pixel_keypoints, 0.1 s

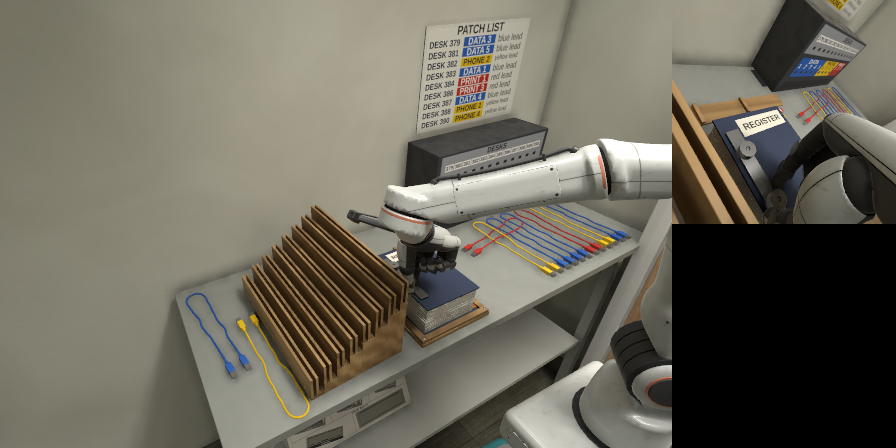R 180 128 901, 2 85 53, 55 -45 70, 10, tips 21 42 177, 30 85 179, 2 62 105, -14 57 94, -30 56 85. Base. Camera 705, -1 -85 -53

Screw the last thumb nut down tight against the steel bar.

R582517500575587503579579497t500500500i496499499m503500500r500500500l501500500 B500500500
